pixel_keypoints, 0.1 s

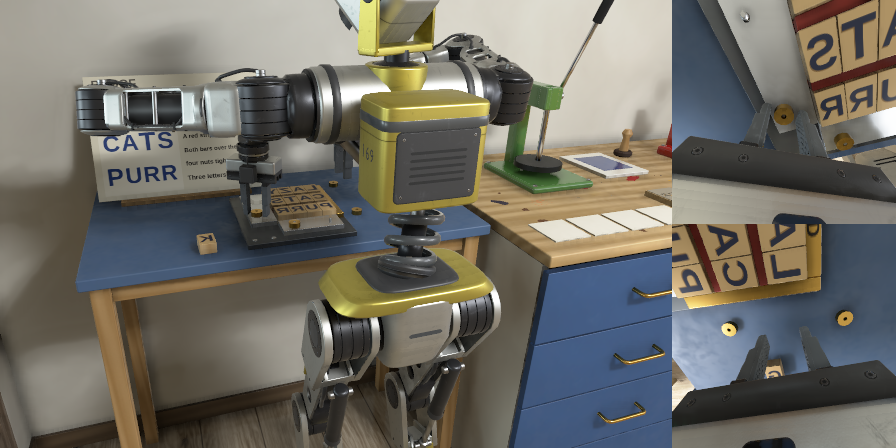R 18 -133 1317, -1 91 41, -40 -37 84, 41. L -177 -32 1173, -1 91 41, 97 11 -22, 34. Base. Camera 490, 1 -91 -41

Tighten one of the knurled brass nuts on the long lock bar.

R507349500 L417400500433476510408478490 B500500500
